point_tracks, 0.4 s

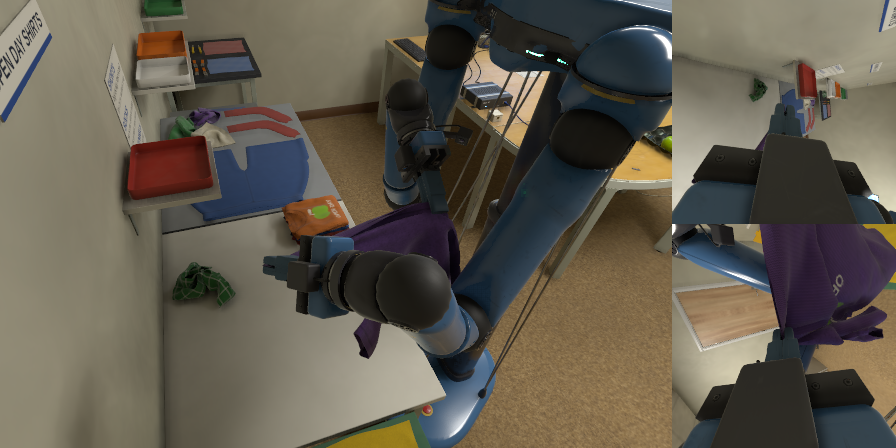R 169 -27 657, 16 92 -35, -24 38 89, 4. L -84 58 551, -73 -5 68, 6 -100 0, 3. Base. Camera 1023, 3 -73 -68
0: (418.6, 145.8, 0.699)
1: (439.1, 204.0, 0.647)
2: (432.5, 209.9, 0.668)
10: (337.7, 276.6, 0.469)
11: (275.6, 256.5, 0.551)
12: (274.5, 272.6, 0.551)
base: (0.000, 0.000, 0.000)

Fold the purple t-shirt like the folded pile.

0: (414.2, 166.6, 0.728)
1: (433.8, 223.8, 0.675)
2: (427.2, 229.2, 0.698)
10: (336.2, 299.5, 0.498)
11: (277.2, 277.9, 0.580)
12: (276.3, 291.5, 0.580)
